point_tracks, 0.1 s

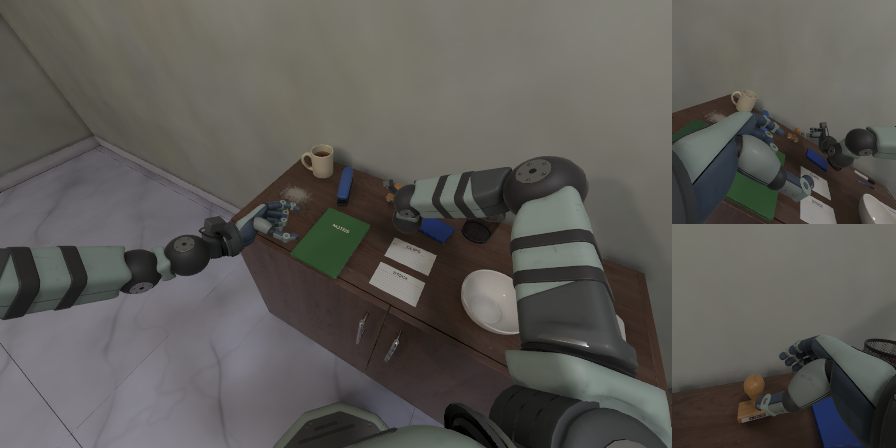R 213 -105 776, -21 -22 95, 90 -43 9, 58, tips 13 4 105, 18 74 106, 4 75 106, -10 75 102. L -82 -5 533, 98 11 16, 3 71 -70, 45, tips 13 0 102, 12 -78 103, 5 -36 62, -8 -34 56. Camera 1395, 0 -65 -76
0: (428.4, 192.2, 0.662)
1: (394.9, 193.2, 0.773)
2: (417.7, 182.3, 0.780)
3: (0.013, 0.004, 0.105)
4: (0.018, 0.074, 0.106)
5: (0.004, 0.075, 0.106)
6: (-0.010, 0.075, 0.102)
10: (233.7, 213.6, 0.514)
11: (293.6, 232.1, 0.510)
12: (296.0, 209.6, 0.555)
13: (0.013, 0.000, 0.102)
14: (0.012, -0.078, 0.103)
15: (0.005, -0.036, 0.062)
16: (-0.008, -0.034, 0.056)

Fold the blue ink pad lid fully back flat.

0: (436.3, 182.9, 0.627)
1: (399.3, 187.6, 0.738)
2: (424.1, 175.1, 0.747)
3: (0.013, 0.000, 0.105)
4: (0.018, 0.079, 0.106)
5: (0.004, 0.079, 0.106)
6: (-0.010, 0.079, 0.102)
10: (253.4, 212.2, 0.520)
11: (311.1, 232.9, 0.540)
12: (312.3, 213.0, 0.567)
13: (0.013, -0.015, 0.102)
14: (0.013, -0.063, 0.102)
15: (0.005, -0.036, 0.060)
16: (-0.008, -0.034, 0.054)
